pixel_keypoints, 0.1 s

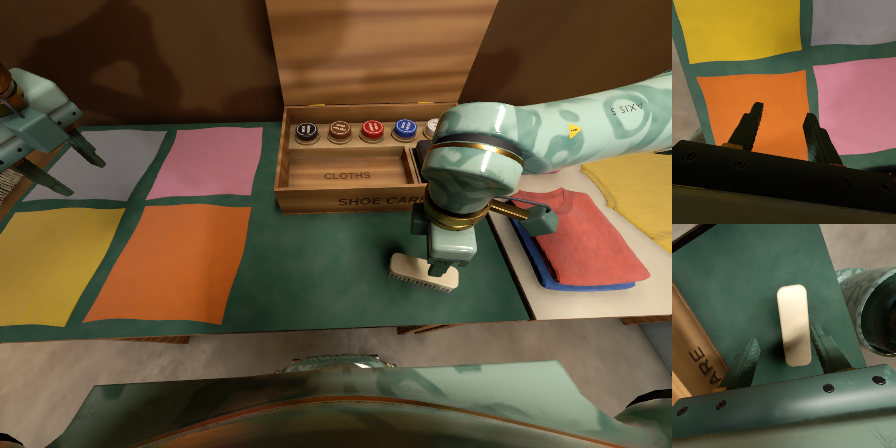R 166 45 377, 20 52 83, -18 85 -49, 62. L -391 -77 338, -21 44 88, 31 -82 48, 50. Base. Head -3 60. Camera 1196, 0 -50 -87

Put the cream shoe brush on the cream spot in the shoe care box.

R610492512596519505595585507 L152313500 B500500500 E500500
